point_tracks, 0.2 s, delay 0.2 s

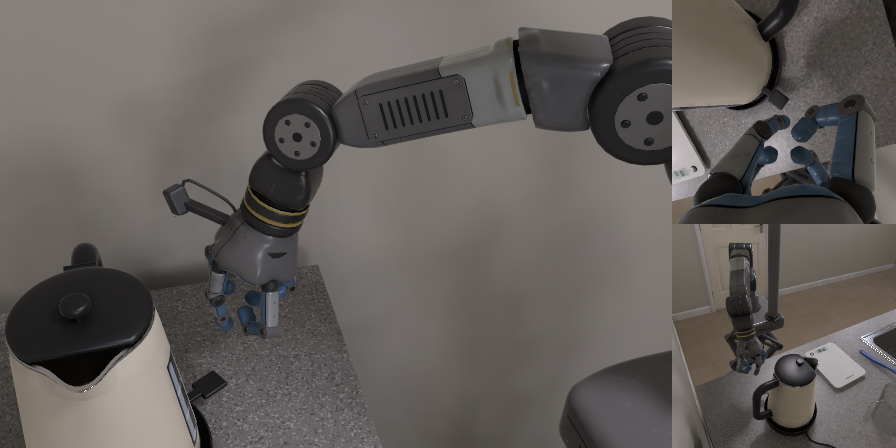R -108 96 778, -37 79 49, 76 -4 65, 6, tips 0 0 123, 19 0 91, 0 19 91, -19 0 91. Camera 665, 0 -79 -61
0: (266.3, 223.6, 0.720)
1: (216.1, 319.8, 0.770)
2: (238.0, 316.8, 0.786)
3: (0.000, 0.000, 0.123)
4: (0.019, 0.000, 0.091)
5: (0.000, 0.019, 0.091)
6: (-0.019, 0.000, 0.091)

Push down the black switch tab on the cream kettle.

0: (246.2, 271.4, 0.732)
1: (197.9, 363.1, 0.782)
2: (220.2, 359.2, 0.799)
3: (0.000, 0.001, 0.122)
5: (0.000, 0.020, 0.092)
